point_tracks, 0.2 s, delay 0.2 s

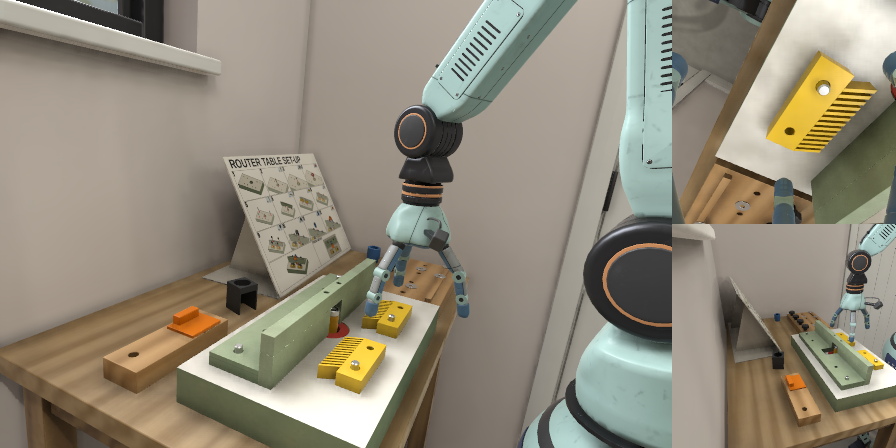R 118 114 625, -6 98 21, -91 -14 40, 142, tips 0 -79 147, 70 40 147, -70 40 147. Base. Camera 312, 10 -97 -23
0: (418.0, 221.1, 0.600)
1: (463.8, 307.7, 0.593)
2: (361.7, 285.8, 0.657)
3: (0.000, -0.079, 0.147)
4: (0.070, 0.040, 0.147)
5: (-0.070, 0.040, 0.147)
base: (0.000, 0.000, 0.000)

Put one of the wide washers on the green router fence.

0: (417.8, 220.9, 0.602)
1: (463.5, 307.1, 0.595)
2: (361.7, 285.3, 0.659)
3: (0.000, -0.082, 0.146)
5: (-0.070, 0.041, 0.147)
